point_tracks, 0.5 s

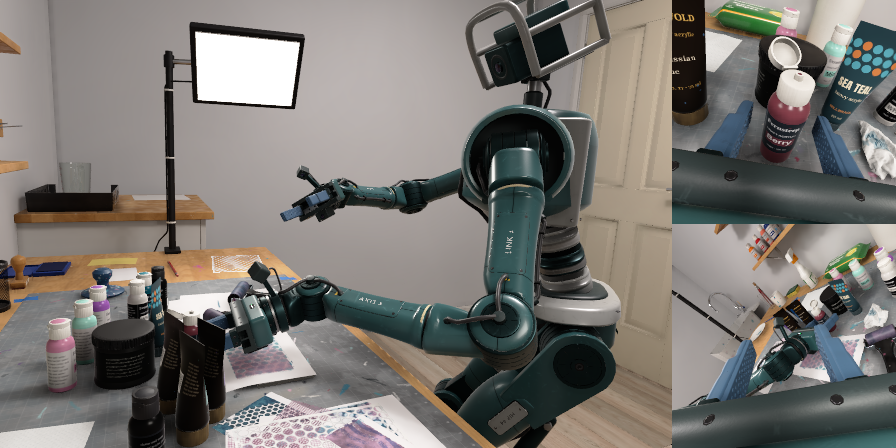R -79 -33 935, -40 21 -89, -78 43 45, 61. L -227 187 692, -92 30 -27, -32 -15 93, 62. Camera 344, 4 -99 -16
0: (321.9, 198.4, 1.042)
1: (312.3, 198.9, 0.917)
2: (283.6, 215.9, 0.953)
10: (263.1, 315.8, 0.724)
11: (189.0, 332.9, 0.731)
12: (189.8, 354.4, 0.654)

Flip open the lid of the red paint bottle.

0: (321.9, 198.4, 1.042)
1: (312.4, 198.9, 0.917)
2: (283.7, 215.9, 0.953)
10: (309.0, 289.6, 0.742)
11: (236.3, 306.6, 0.749)
12: (242.4, 324.5, 0.672)
